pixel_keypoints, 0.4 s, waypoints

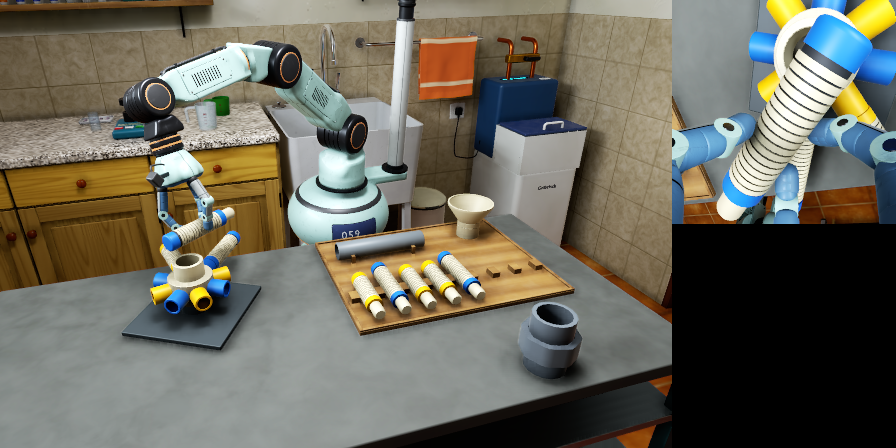R -275 1 977, 29 92 25, -76 7 65, 38, tips 0 -30 146, 21 14 145, -21 15 145. Base. Camera 594, -2 -90 -44

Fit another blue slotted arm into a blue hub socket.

R297419515301511495306508501t500513496i489491495m511491495 B500500500
